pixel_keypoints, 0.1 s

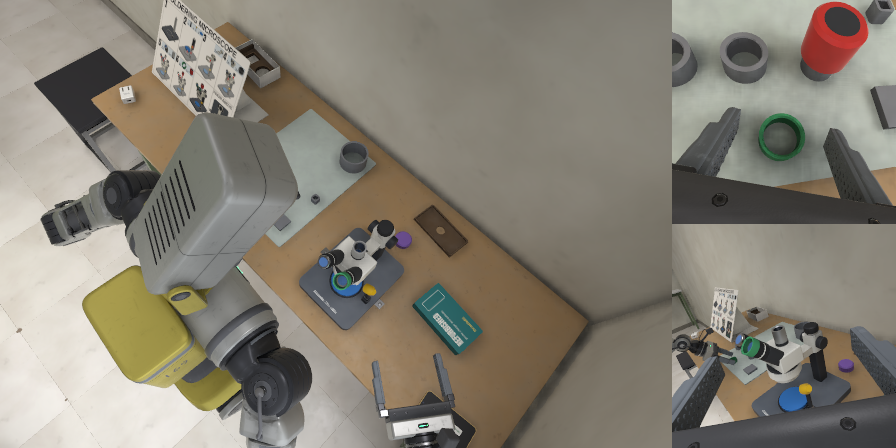R 134 265 784, -13 -87 48, 99 -8 12, 110. L -280 -90 1286, 58 3 82, 46 81 -35, 73. Base. Camera 1170, 7 -43 -90

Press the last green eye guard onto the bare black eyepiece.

R584813500 L379452506416475506405440505 B500500500
